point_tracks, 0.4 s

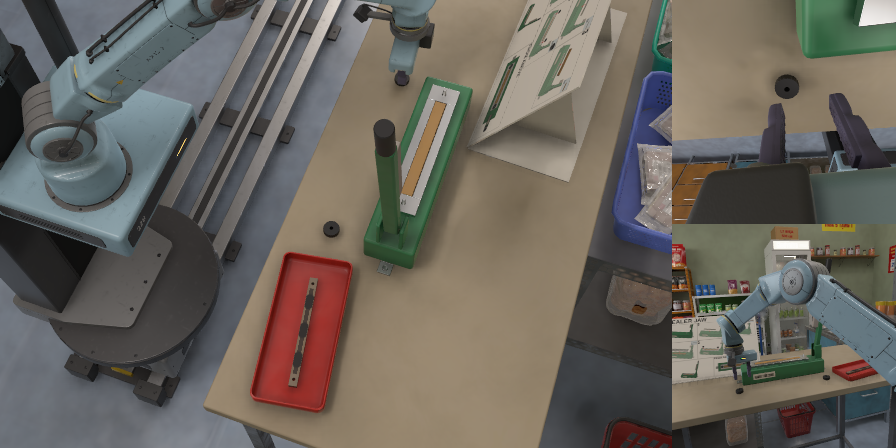R 132 -305 1573, 3 46 89, -23 87 -44, 39. Base. Camera 1329, -3 -46 -89
0: (409.2, 14.9, 1.466)
1: (409.2, 46.1, 1.585)
2: (403.0, 71.0, 1.560)
base: (0.000, 0.000, 0.000)

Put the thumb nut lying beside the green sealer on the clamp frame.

0: (406.0, 8.9, 1.479)
1: (403.9, 40.8, 1.599)
2: (402.4, 64.6, 1.574)
